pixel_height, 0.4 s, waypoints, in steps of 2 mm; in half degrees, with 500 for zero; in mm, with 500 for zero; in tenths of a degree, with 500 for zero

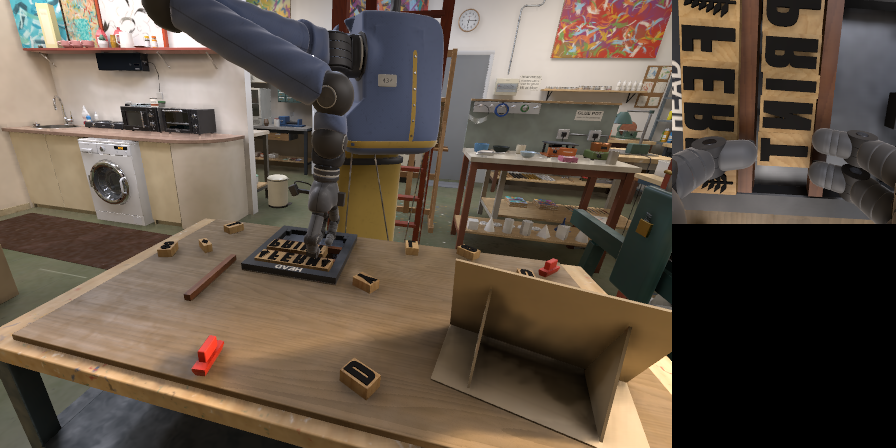R -31 347 725, -7 100 2, 24 0 97, 44, tips 0 -34 159, 15 32 160, -15 32 160. Base. Camera 1266, 1 36 93, 100 -3 0

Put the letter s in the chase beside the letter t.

R313243466500499497501t500500500i500500500m500500500 B500500500
